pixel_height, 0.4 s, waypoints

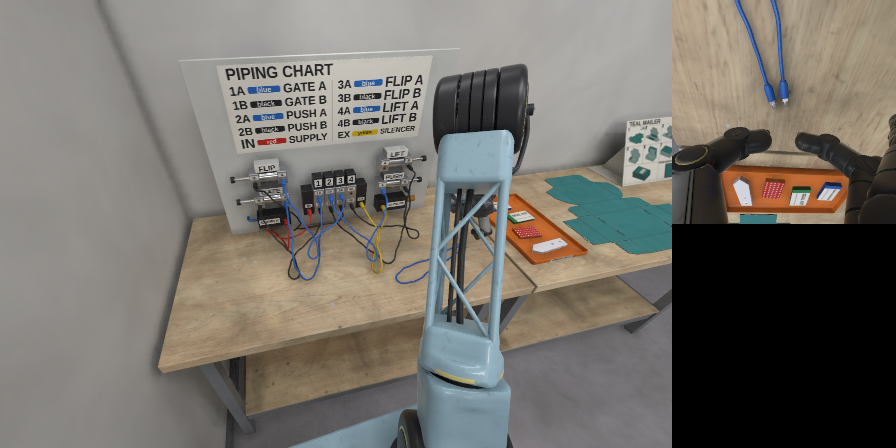R 470 661 761, 15 98 9, -30 -5 95, 26, tips 0 -26 157, 30 123 158, 0 23 159, -30 120 161. Base. Head -16 40. Camera 749, 0 64 77, 100 0 0

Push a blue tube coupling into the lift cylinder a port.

R465229083504500501504t500494505i500500500m500505505r500504496 B500500500
